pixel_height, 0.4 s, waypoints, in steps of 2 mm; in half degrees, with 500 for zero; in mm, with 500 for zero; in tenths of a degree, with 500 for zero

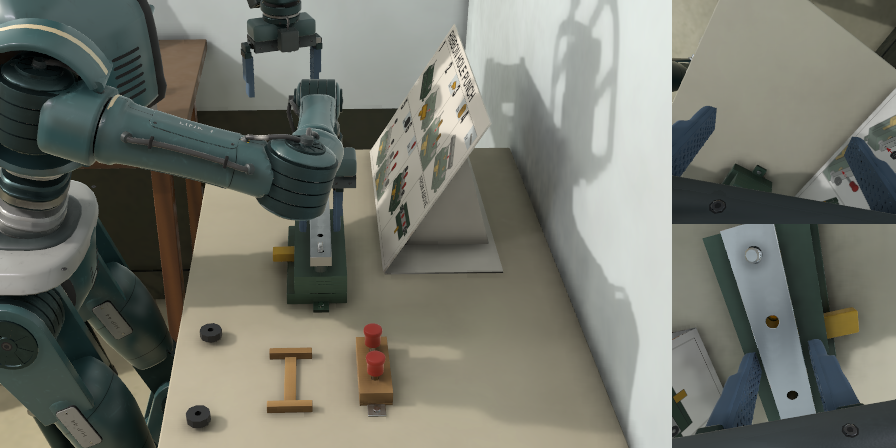R -27 787 1300, 0 100 1, -100 0 -3, 42. L -96 681 1597, -1 100 0, 93 1 37, 110. Base. Camera 1673, 0 52 85, 100 0 0

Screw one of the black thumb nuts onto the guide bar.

R299215458500484500500 L281084495501499500500 B500500500
